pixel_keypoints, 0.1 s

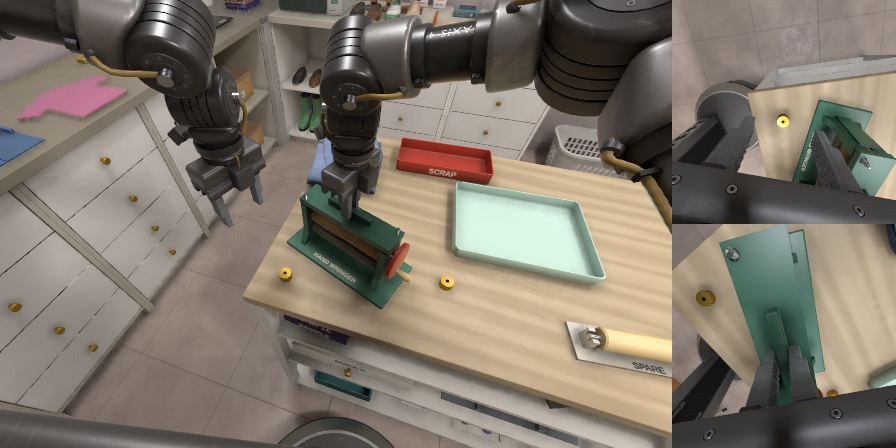R 27 -30 582, 0 65 76, 63 -59 51, 13. L -173 -29 541, -1 65 76, 63 -59 51, 62. Base. Camera 589, 0 -65 -76

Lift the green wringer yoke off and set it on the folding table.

R516380453509464466516455456 L388395499
